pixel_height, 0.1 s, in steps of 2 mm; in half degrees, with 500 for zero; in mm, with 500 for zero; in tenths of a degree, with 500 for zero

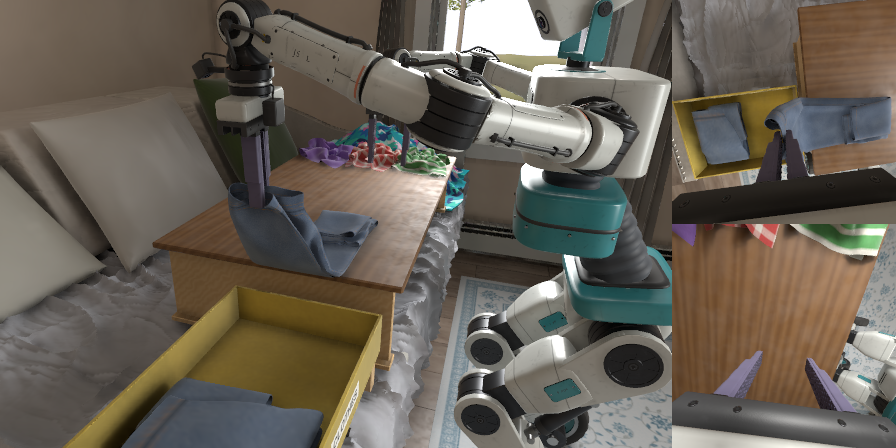R 145 334 1251, -5 99 -16, 95 -1 -31, 79. L -118 256 714, 2 100 6, 31 -6 95, 8. Base. Camera 1184, 1 39 92, 100 -2 0

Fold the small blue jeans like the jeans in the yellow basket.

R386159425 L268186468493500502498 B500500500
